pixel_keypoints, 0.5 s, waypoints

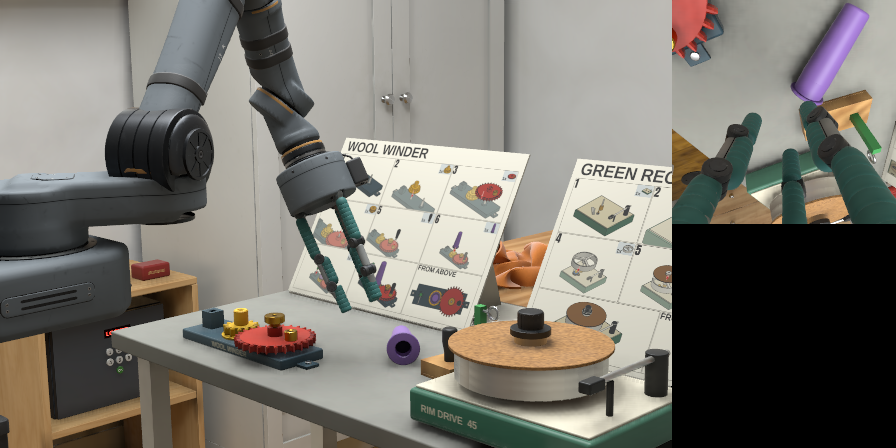R 37 98 1558, 39 91 -12, 44 -7 90, 42. Base. Camera 482, -2 -98 -18

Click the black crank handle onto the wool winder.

R537518494588608476597617479 B500500500
